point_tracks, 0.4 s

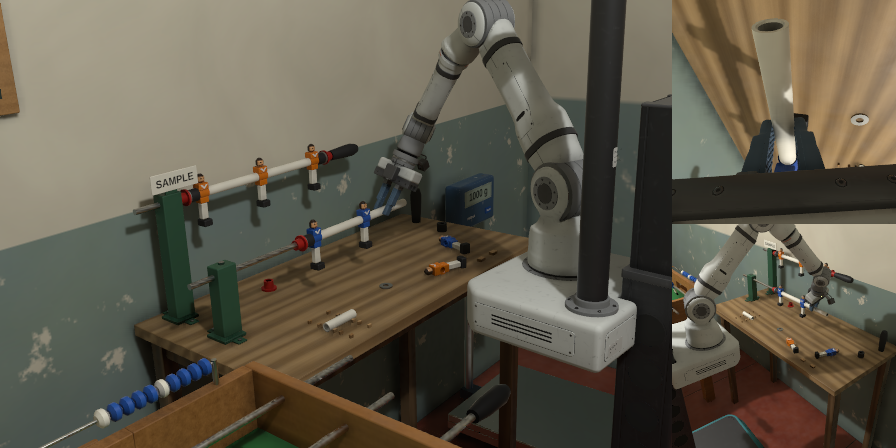R 119 -40 1912, -40 91 13, 73 40 -55, 19. Base. Camera 692, -5 -95 -30
0: (400.9, 164.7, 1.897)
1: (375.8, 204.6, 1.923)
2: (387.4, 210.5, 1.901)
base: (0.000, 0.000, 0.000)

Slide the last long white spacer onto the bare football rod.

0: (386.9, 169.7, 1.854)
1: (362.2, 210.9, 1.878)
2: (372.2, 216.1, 1.860)
